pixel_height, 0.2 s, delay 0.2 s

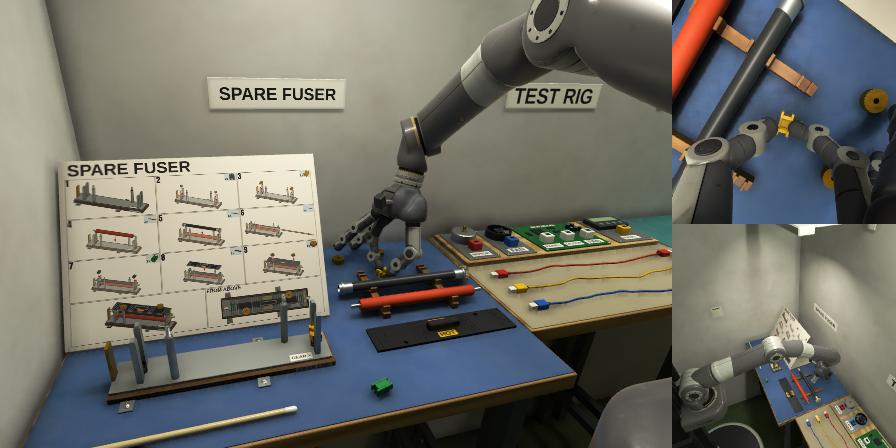R 121 415 756, -20 96 -21, -72 0 69, 11, tips 0 -19 176, 30 114 165, 0 15 177, -30 115 165. Camera 440, 1 39 92, 100 -3 0

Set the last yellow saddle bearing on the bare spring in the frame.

R384247069500505500489t500504499i500492505m500496499r500492505
